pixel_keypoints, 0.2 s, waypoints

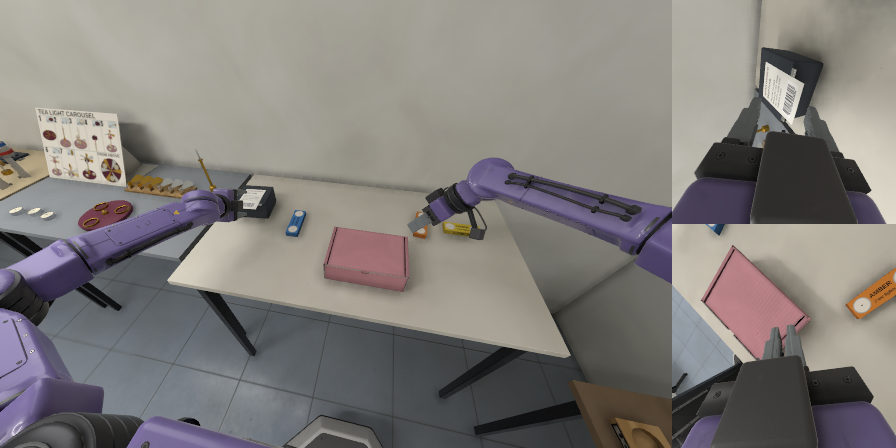R 218 4 631, -46 45 77, 73 -31 61, 10. L -320 -71 779, 8 -15 99, -6 99 16, 64. Base. Head 11 44. Camera 599, 0 -72 -69

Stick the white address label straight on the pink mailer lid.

R615467500576502505580499495 L389470529408485524408449525 B500500500
